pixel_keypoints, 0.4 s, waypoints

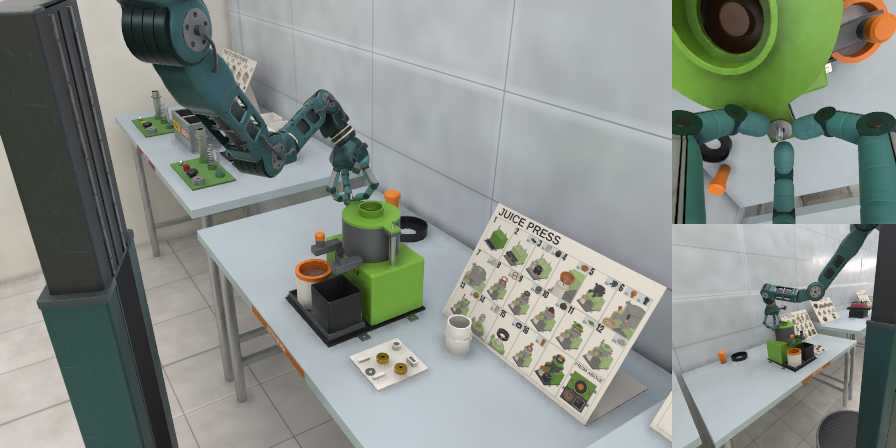R 35 -62 1435, 2 89 46, -94 -14 31, 21, tips 0 -23 136, 15 8 136, -15 9 136. Base. Camera 860, -2 -89 -46

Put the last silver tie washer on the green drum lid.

R512395500522463499504460501t500500500i504503500m496503500 B500500500
